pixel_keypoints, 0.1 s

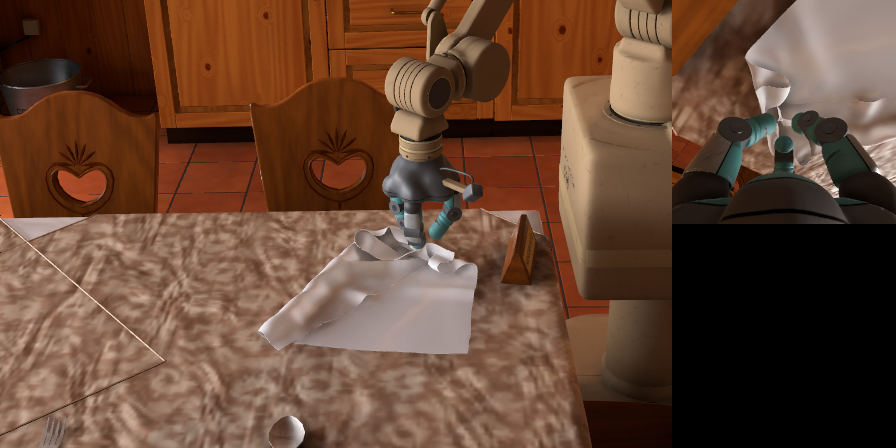R 124 7 1609, 5 88 47, -98 14 -15, 21, tips 0 -21 119, 18 10 120, -18 11 119. Camera 1603, -5 -88 -47

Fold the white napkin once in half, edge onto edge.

R583409505597518504573524505t500500500i500500500m500500500
